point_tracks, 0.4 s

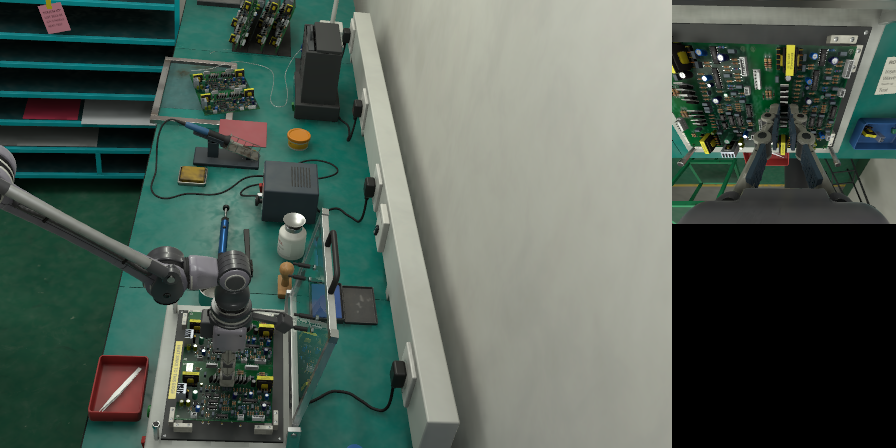R -185 254 1289, -13 77 62, 5 63 -77, 10. Camera 1911, 13 -77 -63
0: (229.5, 323.3, 1.214)
1: (227.2, 364.9, 1.300)
2: (226.1, 378.7, 1.277)

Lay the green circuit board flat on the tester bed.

0: (229.3, 327.2, 1.219)
1: (226.7, 370.4, 1.301)
2: (226.0, 379.8, 1.286)
